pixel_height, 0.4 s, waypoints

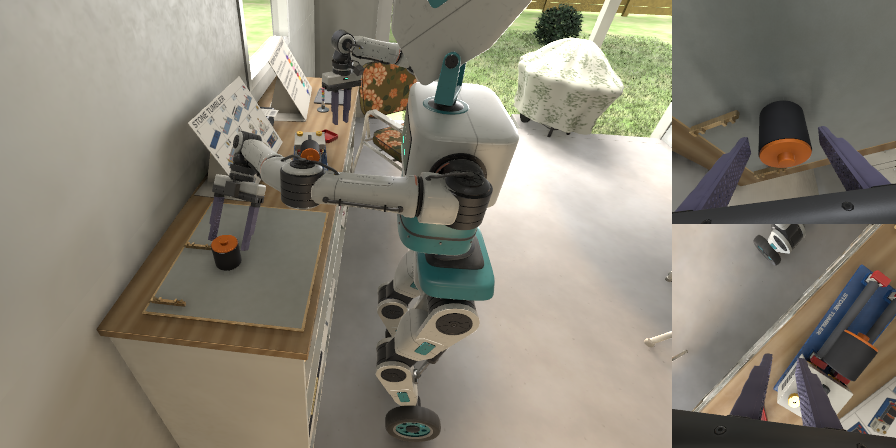R 29 573 1271, 0 100 0, -87 0 -49, 32. L -270 679 736, -21 82 -54, 93 0 -37, 90. Base. Camera 750, 1 64 77, 100 -2 0

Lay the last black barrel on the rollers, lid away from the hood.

L226251046500500500500 B500500500
